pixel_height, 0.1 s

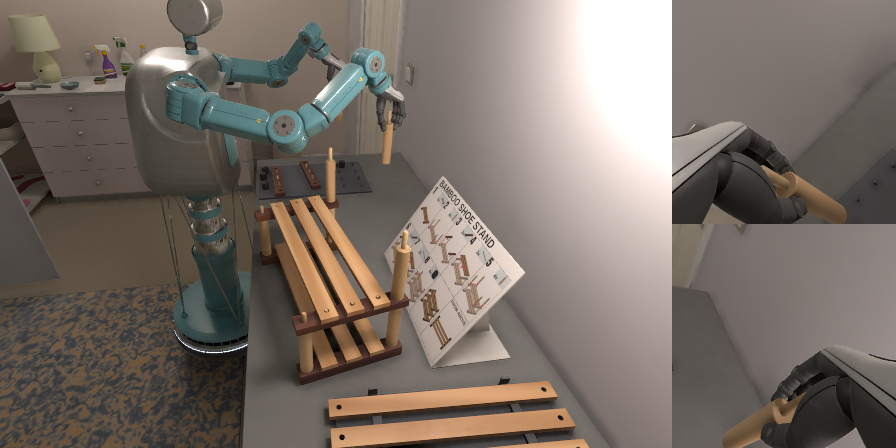R 163 407 1155, 0 100 0, 83 0 56, 19, tips 15 29 124, 22 63 125, 4 63 125. L 11 407 1564, 0 100 0, -99 0 -11, 17, tips 16 -30 124, 21 -65 125, 4 -60 125. Base. Camera 767, 0 55 83, 100 0 0

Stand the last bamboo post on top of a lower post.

R388125361500500500485t502517495i499489497m500495498 L337089361500500500486t502484496i499511497m501505498 B476456500
